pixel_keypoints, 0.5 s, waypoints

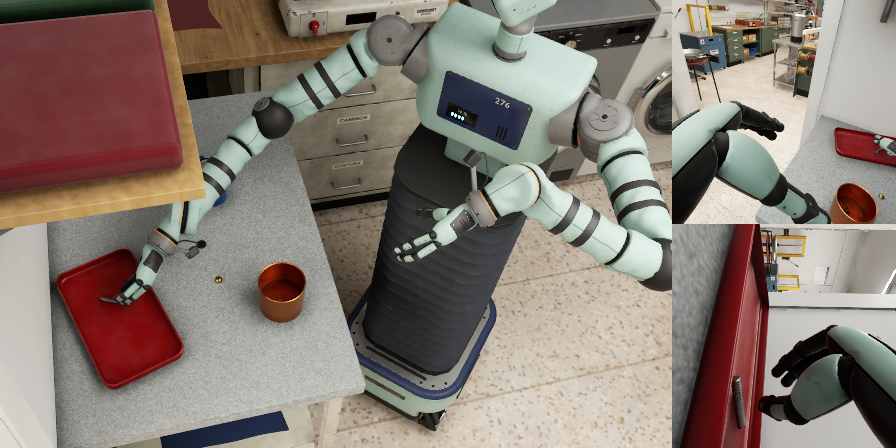R -439 144 1549, -76 56 31, 6 54 -84, 21, tips 13 22 105, 18 56 105, 3 56 105. L 129 15 1307, -73 10 67, 43 -70 57, 81, tips 13 10 103, 18 -89 104, 3 -89 105. Camera 2277, 7 -60 -79

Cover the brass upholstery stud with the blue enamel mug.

R333468425320537440308551432t500497500i500504500m500504500 L630500500
